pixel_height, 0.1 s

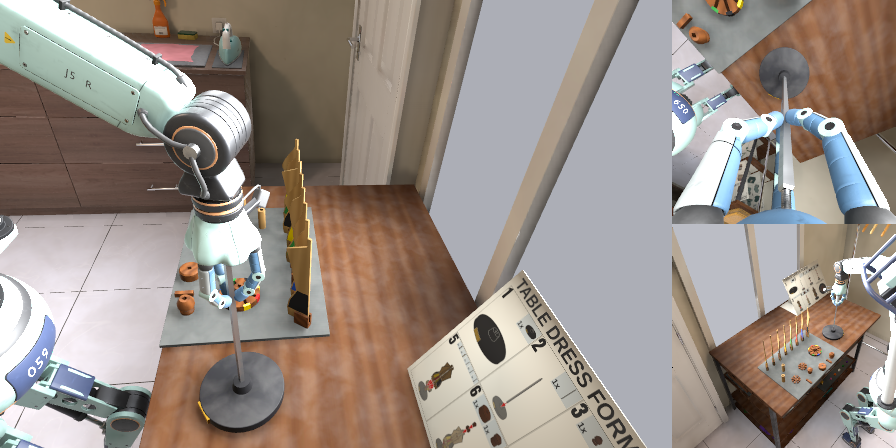R -123 455 416, 0 100 0, 58 0 -82, 5, tips 0 -9 146, 10 4 147, -10 4 147. Base. Camera 717, 4 61 79, 100 -7 0

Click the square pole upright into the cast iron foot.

R229292263500500500495i500500500m501500500
